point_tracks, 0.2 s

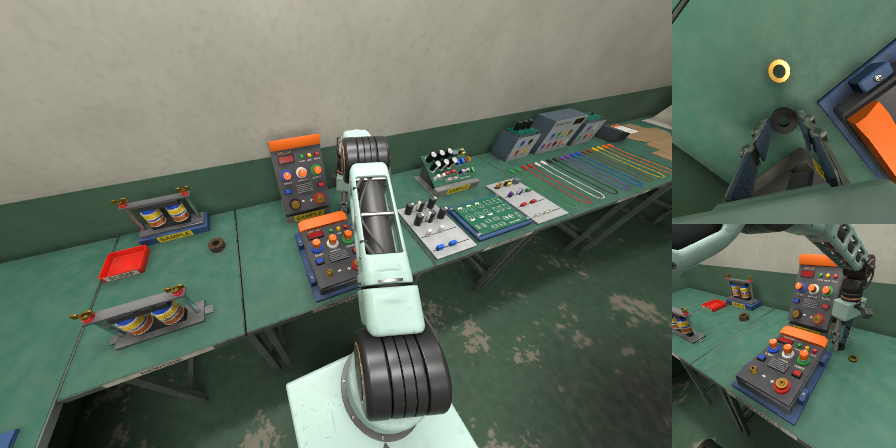R 36 -72 979, 0 70 71, -9 71 -70, 44. Base. Camera 681, 0 -69 -72
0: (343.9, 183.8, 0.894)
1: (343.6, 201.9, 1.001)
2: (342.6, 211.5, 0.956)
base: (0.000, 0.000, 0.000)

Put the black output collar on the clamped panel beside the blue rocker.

0: (343.8, 180.4, 0.879)
1: (343.5, 200.1, 0.982)
2: (342.5, 207.6, 0.947)
